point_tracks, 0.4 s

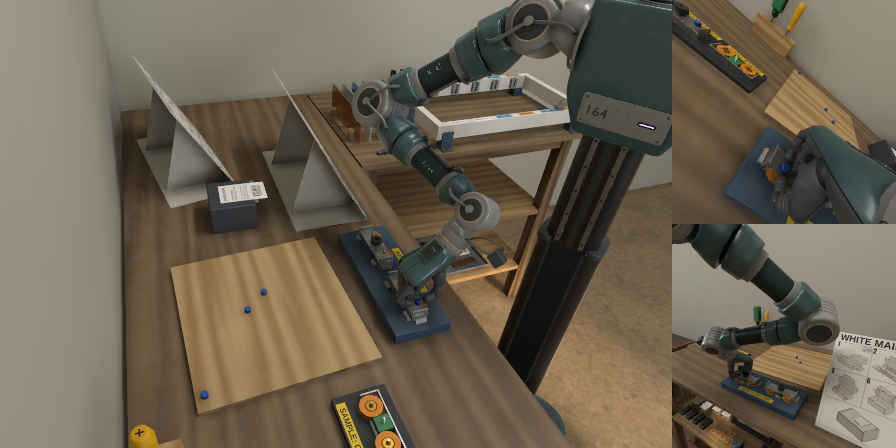R 164 161 983, -4 80 60, -93 18 -30, 12, tips 18 28 107, 17 67 108, 6 43 73, -10 40 64, -22 40 58. Base. Camera 754, 4 -80 -60
0: (425.0, 258.2, 0.910)
1: (422.9, 301.1, 0.987)
2: (409.0, 304.8, 0.978)
3: (0.018, 0.028, 0.107)
4: (0.017, 0.067, 0.108)
5: (0.006, 0.043, 0.073)
6: (-0.010, 0.040, 0.064)
7: (-0.022, 0.040, 0.058)
base: (0.000, 0.000, 0.000)

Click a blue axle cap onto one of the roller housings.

0: (425.1, 258.5, 0.907)
1: (423.0, 301.4, 0.984)
2: (409.2, 305.0, 0.975)
4: (0.017, 0.066, 0.109)
5: (0.006, 0.044, 0.074)
6: (-0.010, 0.040, 0.066)
7: (-0.021, 0.040, 0.059)
